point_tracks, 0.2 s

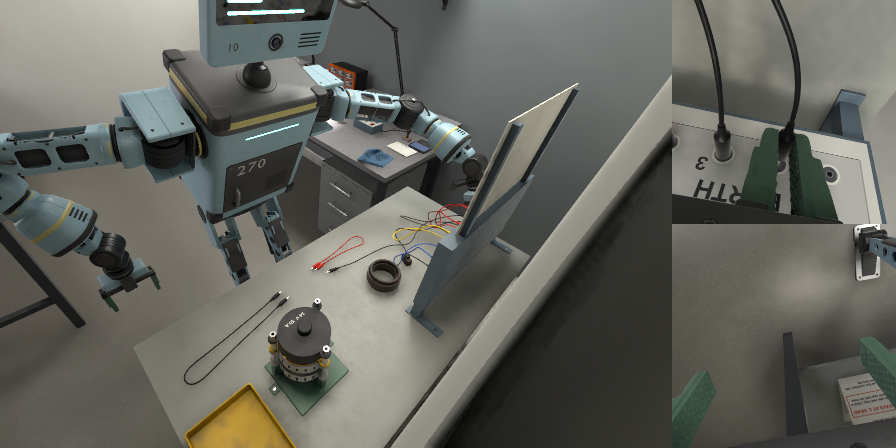R -615 222 950, -8 73 67, 72 -43 55, 110. L 536 -17 1151, 24 91 35, 73 -40 56, 10. Base. Camera 1563, 9 -75 -66
0: (120.6, 270.4, 0.869)
1: (112.4, 307.1, 0.915)
2: (157.6, 283.7, 0.986)
10: (476.0, 188.1, 1.109)
11: (480.3, 216.9, 1.159)
12: (476.5, 220.1, 1.142)
base: (0.000, 0.000, 0.000)

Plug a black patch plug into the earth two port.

0: (120.6, 270.3, 0.870)
1: (112.4, 307.0, 0.915)
2: (157.6, 283.6, 0.986)
10: (477.4, 188.9, 1.106)
11: (481.1, 218.2, 1.153)
12: (478.5, 220.4, 1.142)
